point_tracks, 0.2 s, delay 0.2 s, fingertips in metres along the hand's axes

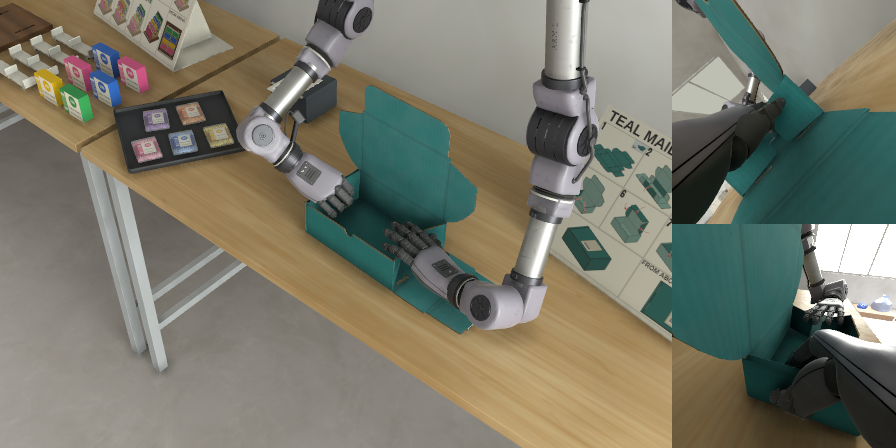R 12 -61 1642, 39 41 83, 72 42 -55, 4, tips 18 38 124, 21 57 125, 5 57 125, -12 56 122, -32 65 109. L 154 102 1533, -43 31 85, 39 91 -13, 30, tips 55 -104 74, 30 -144 96, 5 -154 102, -20 -145 98, -44 -120 87. Base. Camera 1915, 0 -74 -67
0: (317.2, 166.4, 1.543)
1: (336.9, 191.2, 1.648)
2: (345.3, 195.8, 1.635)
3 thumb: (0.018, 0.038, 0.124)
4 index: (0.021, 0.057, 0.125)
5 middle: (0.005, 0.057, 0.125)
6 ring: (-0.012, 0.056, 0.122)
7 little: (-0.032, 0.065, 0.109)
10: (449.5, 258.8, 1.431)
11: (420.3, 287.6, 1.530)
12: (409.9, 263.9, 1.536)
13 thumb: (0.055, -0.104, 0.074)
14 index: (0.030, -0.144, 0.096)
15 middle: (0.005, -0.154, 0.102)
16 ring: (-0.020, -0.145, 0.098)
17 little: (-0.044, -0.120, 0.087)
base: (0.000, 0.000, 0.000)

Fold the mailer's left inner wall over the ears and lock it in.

0: (318.9, 171.2, 1.555)
1: (338.9, 195.7, 1.660)
2: (345.9, 199.6, 1.649)
3 thumb: (0.020, 0.053, 0.119)
4 index: (0.021, 0.051, 0.122)
5 middle: (0.005, 0.053, 0.123)
6 ring: (-0.012, 0.053, 0.121)
10: (450.4, 260.3, 1.446)
11: (421.4, 287.0, 1.545)
12: (414.0, 271.3, 1.550)
13 thumb: (0.051, -0.105, 0.074)
14 index: (0.027, -0.129, 0.110)
15 middle: (0.005, -0.153, 0.101)
16 ring: (-0.020, -0.144, 0.098)
17 little: (-0.040, -0.111, 0.096)
